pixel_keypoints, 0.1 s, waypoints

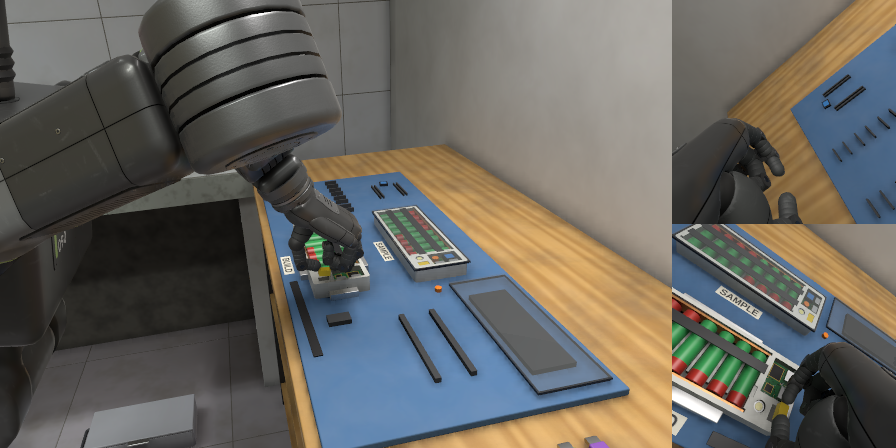R -15 70 731, -10 88 47, 98 0 21, 5, tips 18 32 106, 18 59 108, 6 44 67, -10 41 60, -22 40 55. L -99 -236 1127, 5 91 41, -98 11 -14, 8, tips 17 -30 106, 18 -64 108, 7 -43 74, -9 -40 66, -22 -39 59. Base. Camera 407, -5 -91 -41

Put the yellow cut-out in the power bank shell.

R496462504480576505494575504t500502498i500498499m500500500r501499500l501500500 L449253499450339500459337499t500500500i500501500m500500499r500500500l500500499 B500500500
